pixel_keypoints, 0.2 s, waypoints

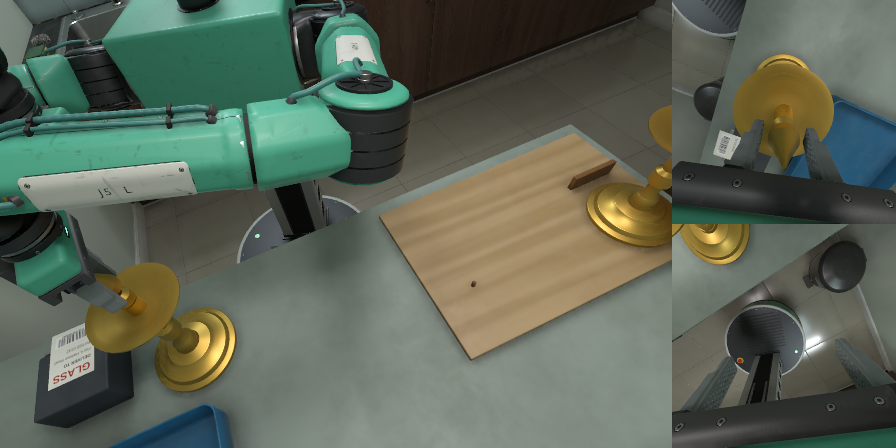R -424 -74 594, 14 58 80, -99 11 10, 110. L -298 84 466, 14 59 80, 58 60 -55, 45. Camera 642, -13 -58 -80

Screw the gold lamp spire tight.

R186346500283426501211439499 L200517500291607513258582486
